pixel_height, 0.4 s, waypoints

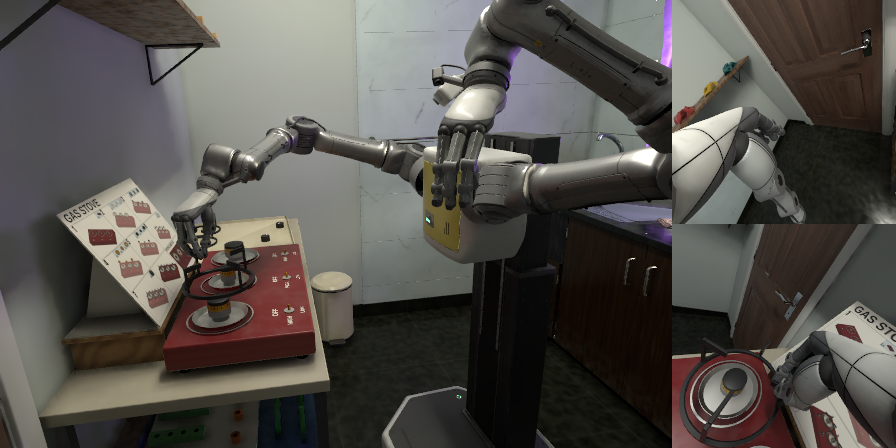R -329 320 899, 5 99 -13, -59 -7 -80, 0, tips 17 42 134, 26 57 136, 7 56 135, -11 46 60. L 171 128 589, 0 100 0, 53 0 85, 104, tips 9 10 133, 25 -112 135, 6 -113 135, -11 -113 131. Base. Camera 535, -1 28 96, 100 4 0

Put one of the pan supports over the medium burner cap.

R197273171499496500501t506546471i492473485m497478486r500500500 L456187406500500500500 B500500500
